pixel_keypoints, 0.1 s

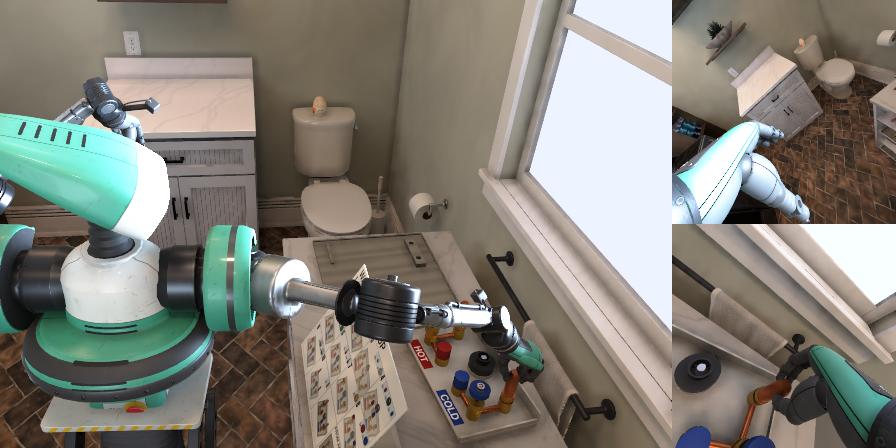R 400 342 1231, -4 83 55, 99 -3 13, 17, tips 15 31 124, 23 64 125, 6 63 124, -10 43 56, -22 41 51. L -501 -169 1364, -4 83 56, 6 56 -83, 96, tips 15 12 123, 21 -106 124, 4 -106 125, -13 -107 122, -28 -104 102. Base. Camera 1884, 4 -83 -56

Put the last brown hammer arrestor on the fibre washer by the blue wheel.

R688668500671724503681725498t501520494i499490497m500493497r500500500l500500500 L291330500 B500500500
